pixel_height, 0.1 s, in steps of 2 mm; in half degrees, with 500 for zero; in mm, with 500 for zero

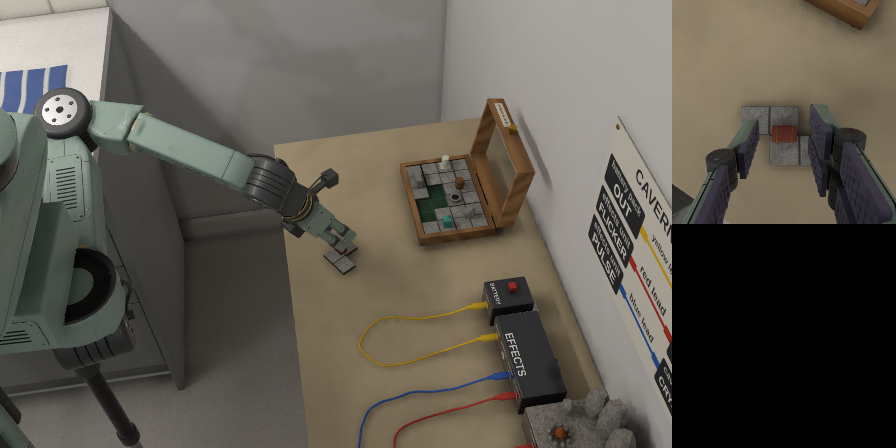R -66 1107 953, 39 87 32, 63 0 -78, 40. Camera 1976, -4 75 66, 100 6 0

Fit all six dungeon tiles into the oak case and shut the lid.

R335233431500500500496
